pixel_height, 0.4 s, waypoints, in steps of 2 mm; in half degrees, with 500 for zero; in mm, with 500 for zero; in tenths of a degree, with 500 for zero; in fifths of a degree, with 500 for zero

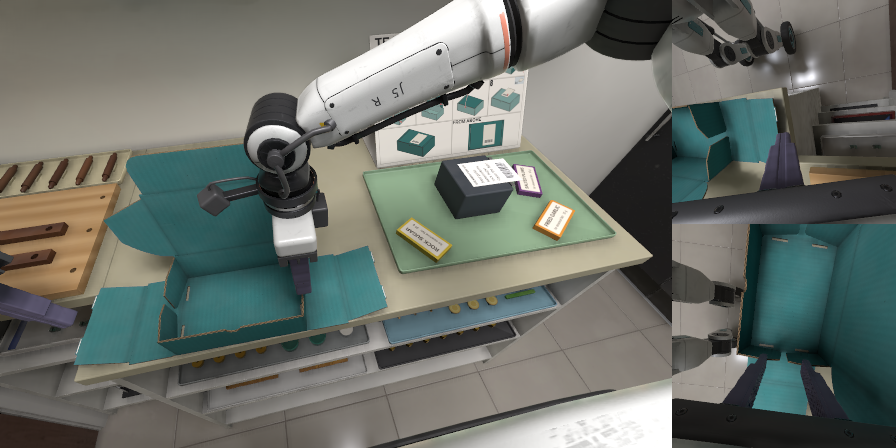R -58 426 258, -1 100 1, -19 -1 98, 55. L -430 453 187, 33 94 7, -92 34 -18, 0. Base. Head -12 50. Camera 1345, 0 77 64, 100 0 0

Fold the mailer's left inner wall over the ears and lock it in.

R301272455499500499501 L076325430499500505500 B500500500 E501500
